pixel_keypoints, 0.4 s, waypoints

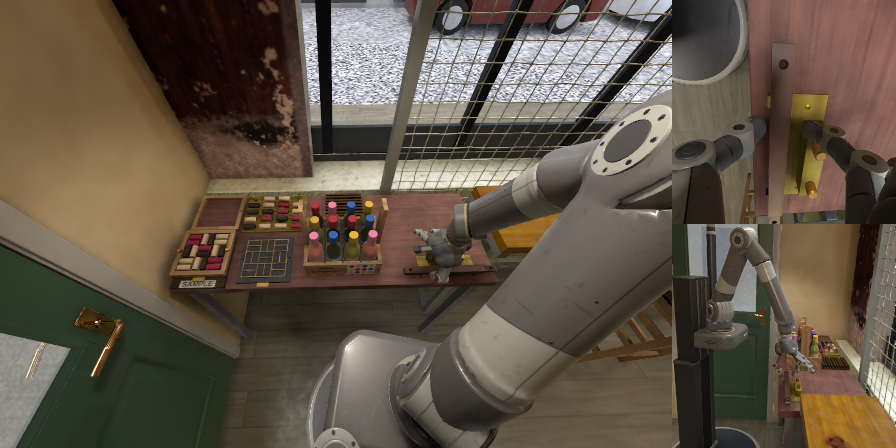R 321 138 825, -1 52 86, -4 -85 52, 38, tips 0 -32 176, 30 124 157, 0 29 178, -30 125 157. Base. Camera 1664, 0 -60 -80

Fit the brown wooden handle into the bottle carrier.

R605543527593575527590556520t500506500i500500500m500494500r500501500 B500500501
